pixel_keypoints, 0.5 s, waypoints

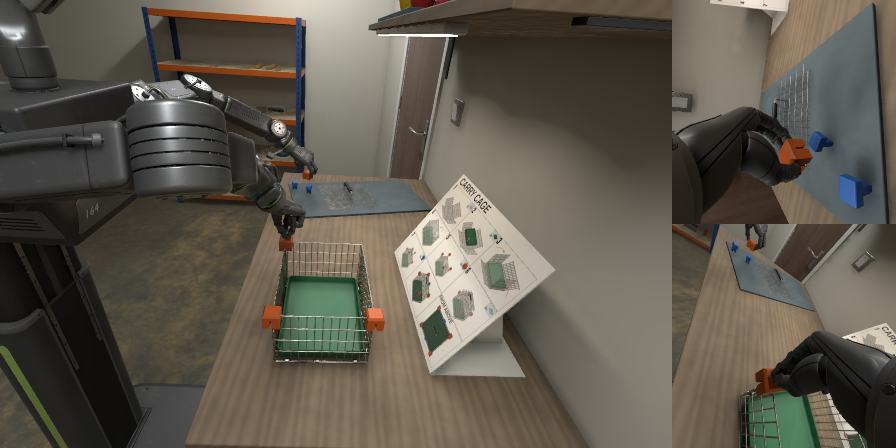R -120 24 803, -5 87 50, 60 -37 71, 0, tips 13 36 103, 20 41 105, 5 40 104, -9 36 47, -18 35 43. L -111 -201 1316, 17 56 81, -89 -27 37, 26, tips 13 -18 104, 20 -57 105, 5 -57 105, -8 -35 47, -18 -35 43. Base. Camera 1409, 6 -87 -49

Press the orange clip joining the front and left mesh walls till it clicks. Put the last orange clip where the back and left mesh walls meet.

R449434490447506489453502489t501511496i498494498m500496498r500500500l500500500 L469385397477423400483426398t501485496i499507498m500506497r499499499l500501501 B500500500
